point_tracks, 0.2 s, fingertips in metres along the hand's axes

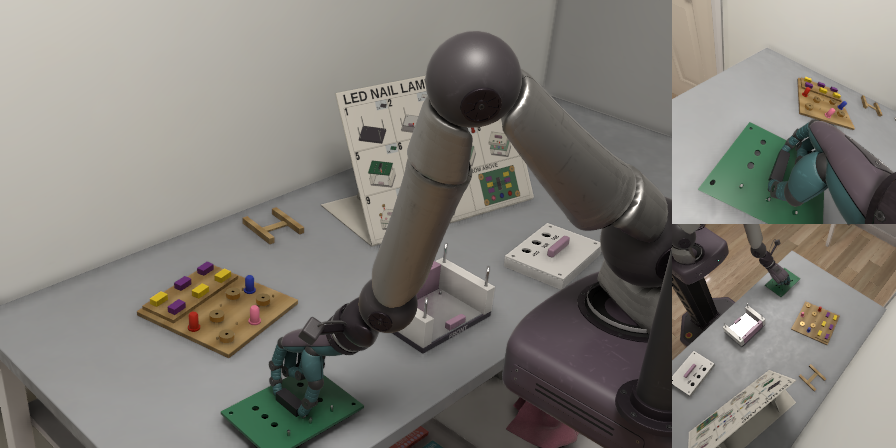R -66 250 1294, -23 92 32, -67 -39 64, 28, tips 15 17 124, 15 74 125, 6 45 63, -10 41 57, -21 41 51. Base. Camera 891, 3 -87 -49
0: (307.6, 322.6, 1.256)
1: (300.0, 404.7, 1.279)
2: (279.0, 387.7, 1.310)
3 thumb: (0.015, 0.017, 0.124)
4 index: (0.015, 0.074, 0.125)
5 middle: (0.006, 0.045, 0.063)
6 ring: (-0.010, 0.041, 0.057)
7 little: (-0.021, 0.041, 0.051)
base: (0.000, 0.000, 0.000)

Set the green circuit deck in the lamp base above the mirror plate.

0: (307.4, 308.4, 1.247)
1: (296.4, 388.6, 1.275)
2: (281.9, 377.0, 1.296)
3 thumb: (0.016, 0.030, 0.122)
4 index: (0.017, 0.061, 0.123)
6 ring: (-0.010, 0.043, 0.056)
7 little: (-0.021, 0.042, 0.050)
